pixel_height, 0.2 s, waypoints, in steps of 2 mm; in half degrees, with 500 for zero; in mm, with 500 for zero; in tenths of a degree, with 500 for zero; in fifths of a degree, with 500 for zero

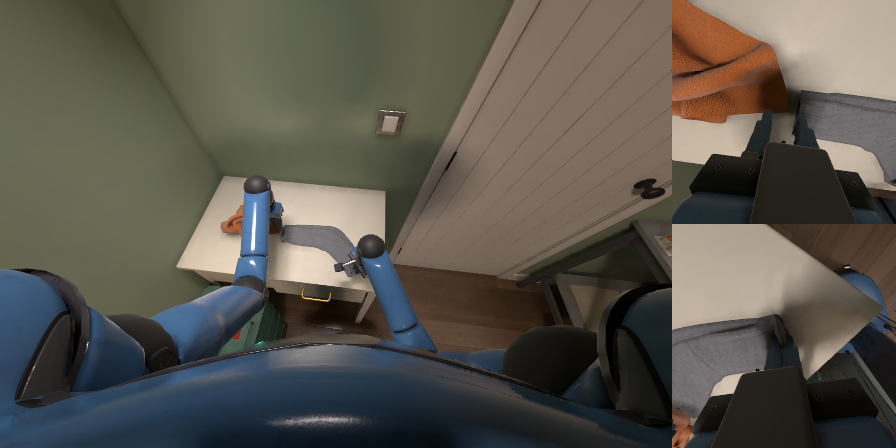R 81 783 295, -7 99 10, 54 12 -83, 5. L -239 746 458, 0 100 0, 100 0 -9, 34. Base. Head 1 58. Camera 1649, 0 85 53, 100 0 0

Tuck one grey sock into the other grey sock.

R362270434500500500499 L274224451500500500500
